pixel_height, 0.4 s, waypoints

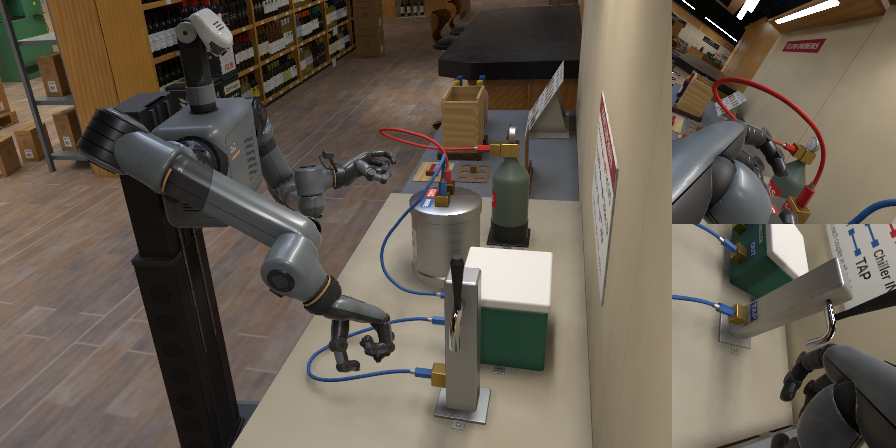R -2 638 806, 13 91 -39, 88 7 46, 18, tips 17 23 107, 26 70 109, 6 44 75, -13 40 66. L 100 563 1498, 94 23 -27, -31 21 -93, 18, tips 17 -23 108, 26 -70 109, 6 -44 75, -13 -40 67. Base. Camera 872, -4 42 90, 100 9 0

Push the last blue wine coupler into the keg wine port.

R369366234500500500499t499500501i500501501m500500499r500500500 L393171304467504514501t500500500i500499500m500500500r500500500 B500500500
